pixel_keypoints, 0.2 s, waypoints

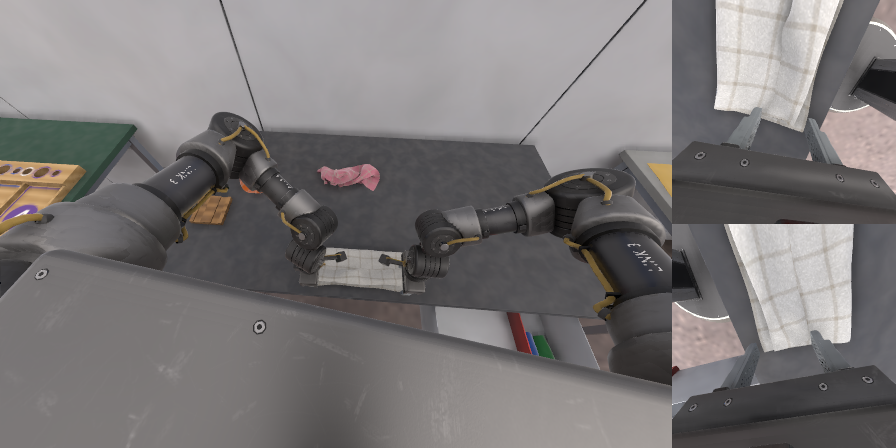R 210 172 700, 1 42 91, 7 -91 42, 72. L -70 155 709, 0 42 91, -7 90 -42, 61. Base. Head 12 60. Camera 1523, 0 -50 -87

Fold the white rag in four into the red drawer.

R576564519566603512563555518 L473553519476593510479549520 B500500500
